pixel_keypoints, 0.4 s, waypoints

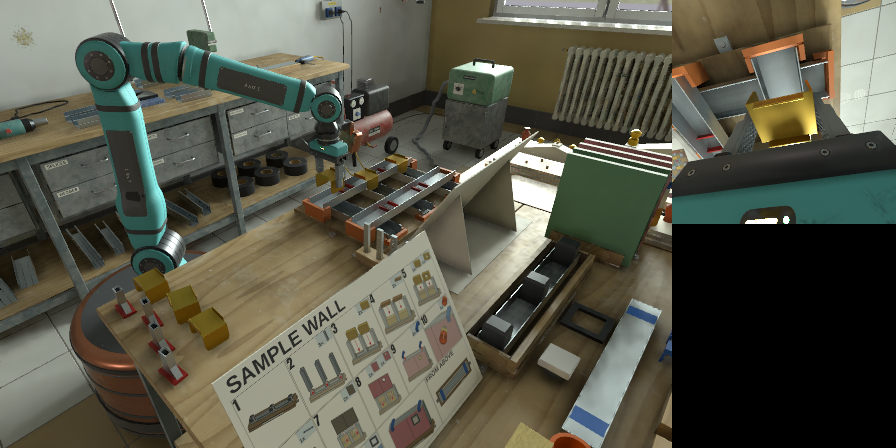R -18 -131 1238, 4 84 53, -72 -35 60, 66. Base. Camera 664, -4 -84 -53

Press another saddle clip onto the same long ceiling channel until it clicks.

R491385508502447510484436505 B500500500
